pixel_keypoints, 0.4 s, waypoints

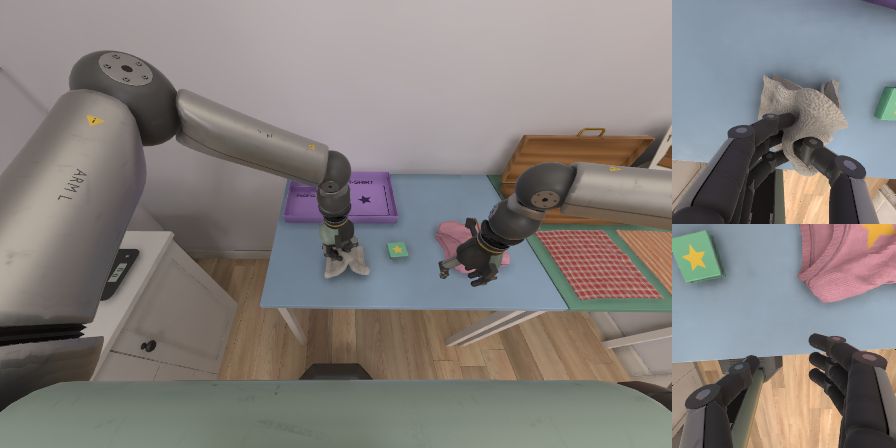R 327 134 598, 0 61 79, 100 1 0, 56, tips 0 -37 145, 23 36 146, 0 37 146, -23 37 146. L 7 81 670, 5 61 79, 100 -9 1, 6, tips 0 18 144, 23 3 145, 0 -6 147, -23 3 143. Base. Head 0 52. Camera 1442, 0 -62 -79

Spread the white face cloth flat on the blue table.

R644538500607573500633574500t500500500i500500500m500500500r500500500 L501494471508532474502532475t500477488i500510495m500515493r500505497 B500500500
